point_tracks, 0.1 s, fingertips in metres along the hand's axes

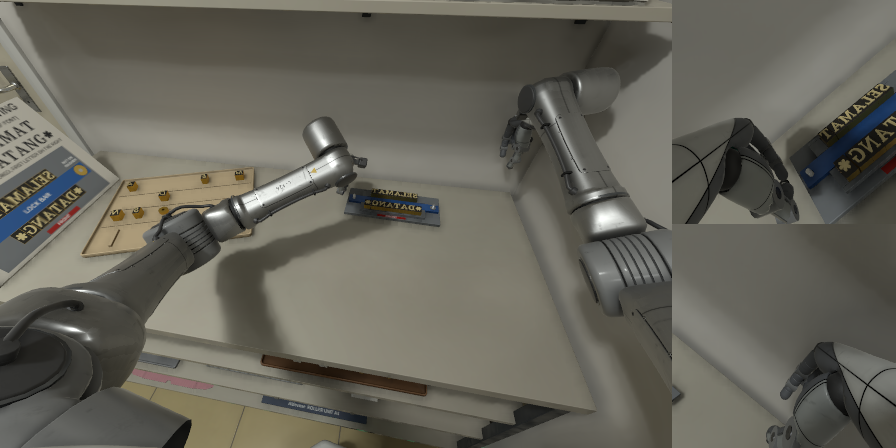R 444 -172 739, 0 70 71, 9 -71 70, 21, tips 14 25 134, 16 77 135, 7 47 80, -11 43 71. L 23 -102 816, 1 71 70, -29 68 -68, 0, tips 18 -41 122, 19 -63 124, 7 -48 70, -11 -46 62. Base. Head 18 45. Camera 1371, 0 -70 -71
0: (528.3, 111.2, 0.654)
1: (508.7, 161.1, 0.724)
2: (503.5, 152.5, 0.753)
3 thumb: (0.014, 0.025, 0.134)
4 index: (0.016, 0.077, 0.135)
5 middle: (0.007, 0.047, 0.080)
6 ring: (-0.011, 0.043, 0.071)
10: (343.7, 150.1, 0.732)
11: (342.1, 189.5, 0.809)
12: (344.0, 185.4, 0.823)
13 thumb: (0.018, -0.041, 0.122)
14 index: (0.019, -0.063, 0.124)
15 middle: (0.007, -0.048, 0.070)
16 ring: (-0.011, -0.046, 0.062)
base: (0.000, 0.000, 0.000)
head: (0.316, 0.785)

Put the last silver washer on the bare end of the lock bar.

0: (528.3, 111.2, 0.653)
1: (508.8, 161.0, 0.724)
2: (503.6, 152.5, 0.753)
3 thumb: (0.014, 0.024, 0.134)
6 ring: (-0.011, 0.044, 0.071)
10: (355.3, 152.4, 0.741)
11: (352.5, 190.9, 0.820)
12: (353.7, 186.7, 0.833)
13 thumb: (0.019, -0.046, 0.121)
14 index: (0.020, -0.058, 0.122)
